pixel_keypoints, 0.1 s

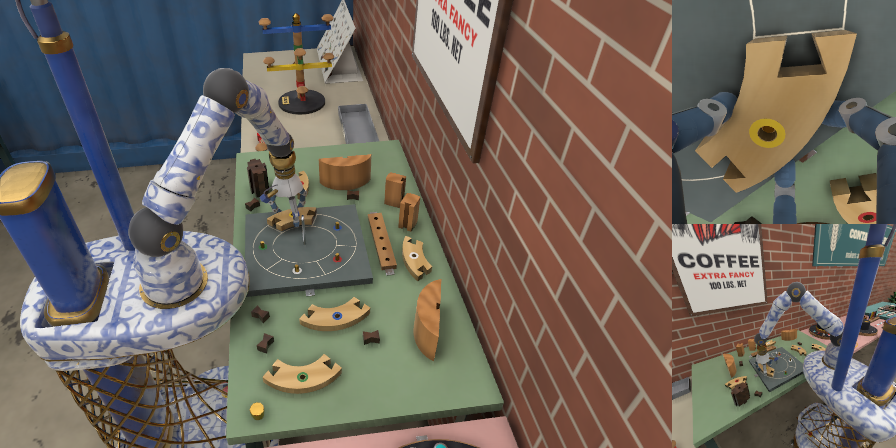R -136 -33 1570, 7 75 66, -34 -60 72, 61, tips 0 -46 147, 31 19 146, -29 18 145. Base. Camera 1068, -2 -74 -67

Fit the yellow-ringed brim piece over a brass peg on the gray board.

R450438502458493505453475499t500513498i495493499m503495499 B500500500
